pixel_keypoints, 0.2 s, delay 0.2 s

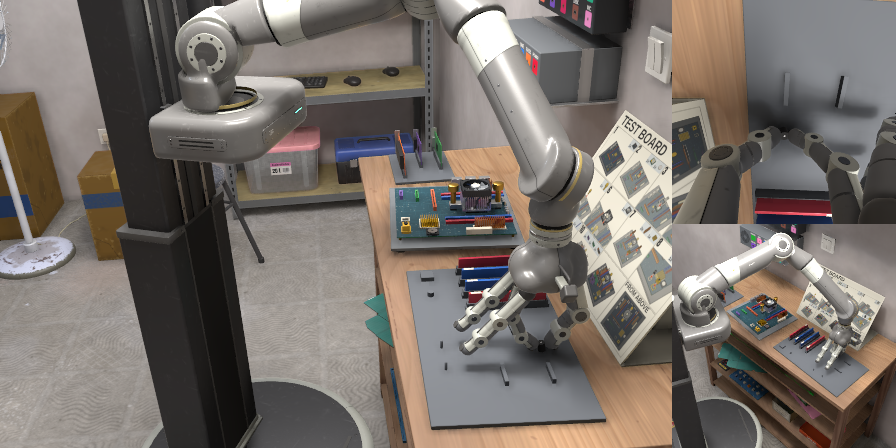R 324 177 1104, 7 89 45, -100 6 4, 8, tips 0 -16 177, 30 122 160, 0 15 179, -30 122 160. Base. Camera 717, -7 -89 -46

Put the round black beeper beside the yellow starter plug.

R709563498710661498698663498t500512494i500489509m500481491r500489509 B500500500
